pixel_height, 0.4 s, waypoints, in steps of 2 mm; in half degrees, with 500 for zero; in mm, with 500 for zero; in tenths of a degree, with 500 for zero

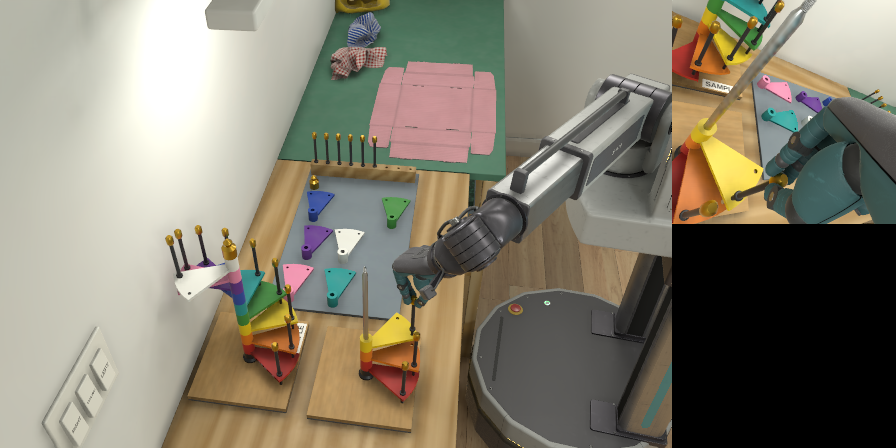R 104 933 828, 5 100 1, -69 3 73, 4, tips 14 36 122, 24 54 121, 6 57 122, -8 29 64, -17 31 57. Base. Camera 1966, -3 67 74, 100 4 0

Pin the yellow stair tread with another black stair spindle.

R413302511500500500496t499507498i499498499m500494497r500500499l501500501 B500500500
